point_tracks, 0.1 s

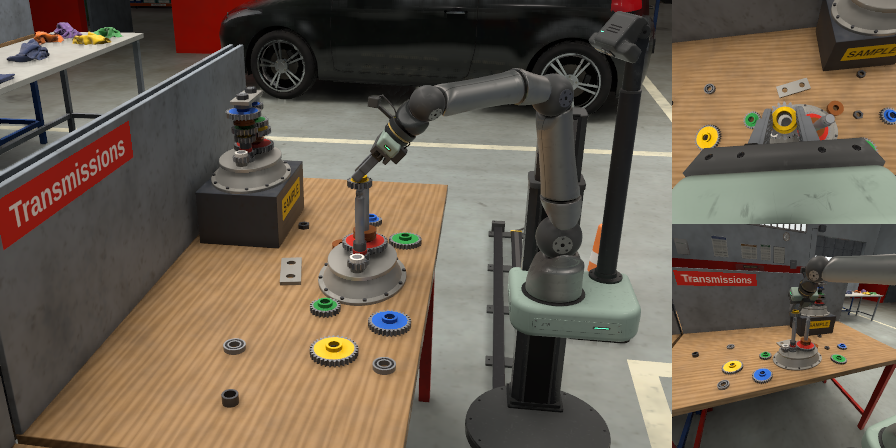R 54 -117 1744, -64 64 42, 19 -39 90, 33. Camera 863, -2 -92 -39
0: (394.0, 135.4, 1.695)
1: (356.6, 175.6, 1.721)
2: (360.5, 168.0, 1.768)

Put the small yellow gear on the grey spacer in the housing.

0: (394.4, 138.4, 1.698)
1: (358.2, 176.0, 1.739)
2: (359.7, 173.1, 1.757)
